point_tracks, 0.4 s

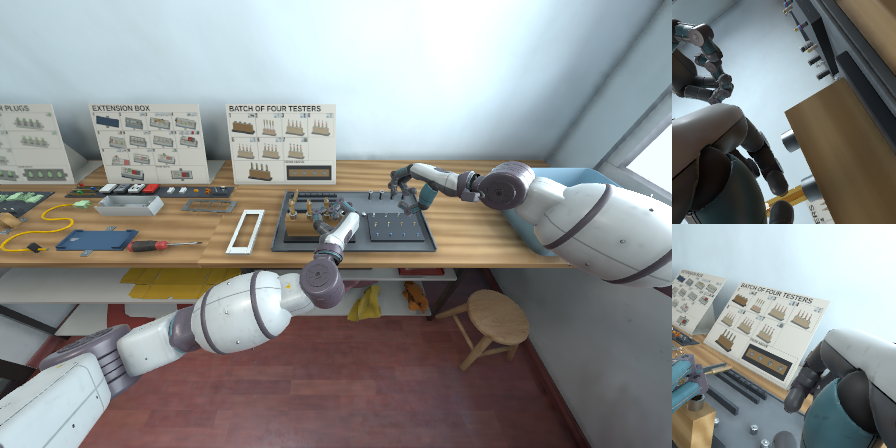R 170 -66 635, -52 50 69, -39 -86 32, 10, tips 24 37 133, 26 80 135, 8 54 93. L -27 -57 638, -47 -66 59, -88 42 -23, 0, tips 24 -42 133, 28 -70 136, 9 -56 79. Base. Head 0 45. Camera 545, 0 -71 -71
0: (429.5, 171.9, 0.552)
1: (397.5, 203.9, 0.631)
2: (392.5, 195.3, 0.640)
3: (0.024, 0.037, 0.133)
4: (0.026, 0.080, 0.135)
5: (0.008, 0.054, 0.093)
10: (346.6, 231.7, 0.568)
11: (322.4, 204.6, 0.636)
12: (328.7, 201.7, 0.641)
13: (0.024, -0.042, 0.133)
14: (0.028, -0.070, 0.136)
15: (0.009, -0.056, 0.079)
base: (0.000, 0.000, 0.000)
head: (0.000, 0.786)

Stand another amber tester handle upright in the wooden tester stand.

0: (429.5, 171.9, 0.552)
1: (397.6, 203.9, 0.631)
2: (392.6, 195.3, 0.640)
5: (0.008, 0.054, 0.092)
10: (346.4, 234.0, 0.574)
11: (322.5, 206.8, 0.642)
12: (328.7, 204.0, 0.647)
13: (0.026, -0.050, 0.130)
14: (0.029, -0.063, 0.132)
